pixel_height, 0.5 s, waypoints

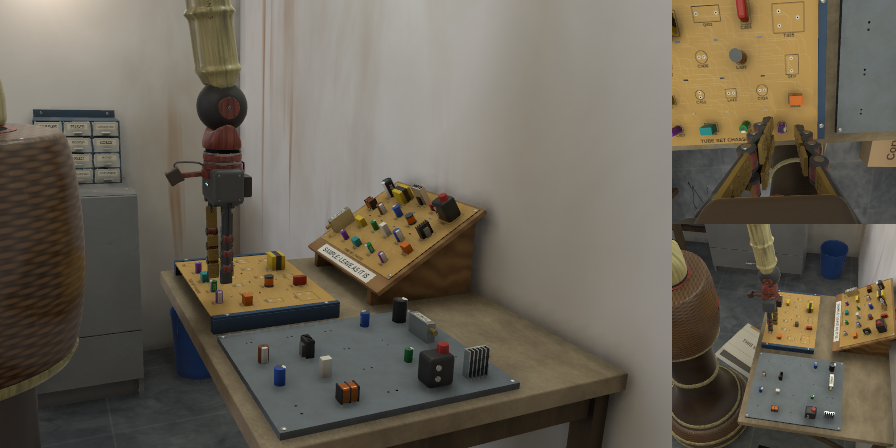R -183 332 1034, 0 100 0, 40 0 -91, 27. Camera 412, 1 23 97, 100 -4 0

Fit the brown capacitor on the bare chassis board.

R262322058500498500500
